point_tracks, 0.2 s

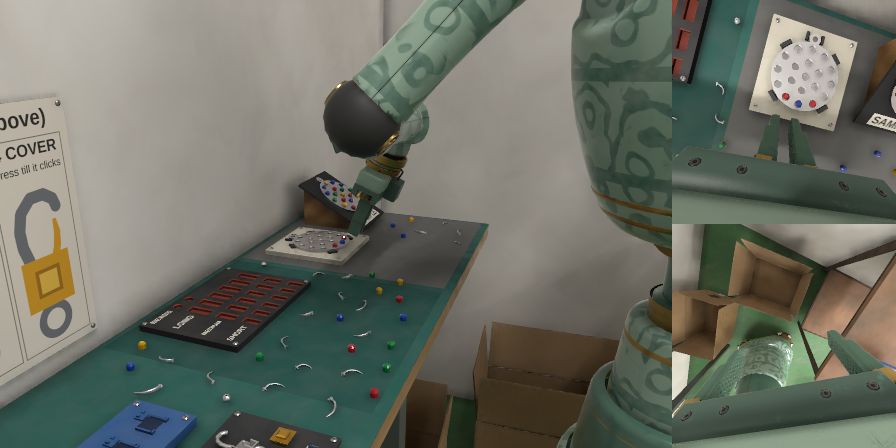R 648 -170 1250, 1 95 31, 97 -8 21, 110. L 38 5 1050, -34 84 42, 34 -30 89, 13. Base. Camera 392, -1 -95 -31
0: (644.9, 87.0, 1.212)
1: (609.7, 145.6, 1.236)
2: (662.1, 142.5, 1.264)
10: (380.9, 167.1, 1.000)
11: (358.8, 222.7, 1.065)
12: (353.0, 228.4, 1.036)
base: (0.000, 0.000, 0.000)

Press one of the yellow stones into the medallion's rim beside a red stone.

0: (644.9, 87.2, 1.212)
1: (609.8, 145.8, 1.236)
2: (662.1, 142.6, 1.263)
10: (396.6, 172.4, 0.960)
11: (372.0, 230.5, 1.023)
12: (367.2, 236.7, 0.992)
